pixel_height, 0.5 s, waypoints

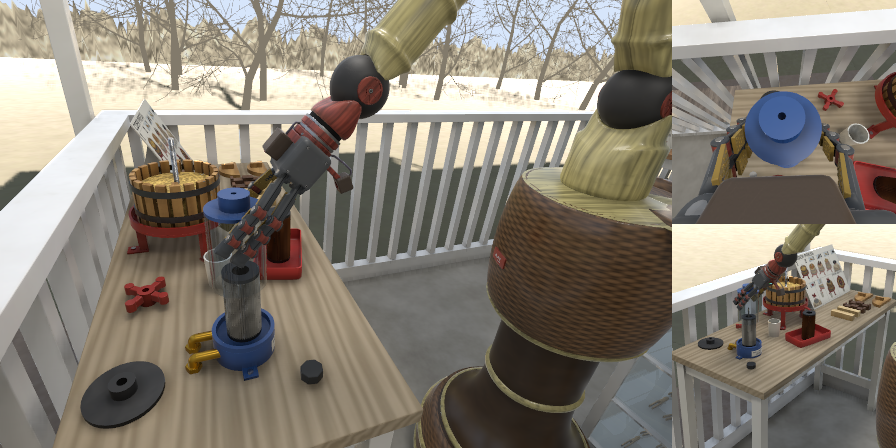R -136 264 463, -62 75 -22, -33 1 95, 84. Camera 492, 3 45 89, 100 -6 0

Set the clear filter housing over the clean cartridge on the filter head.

R234264175500500500490
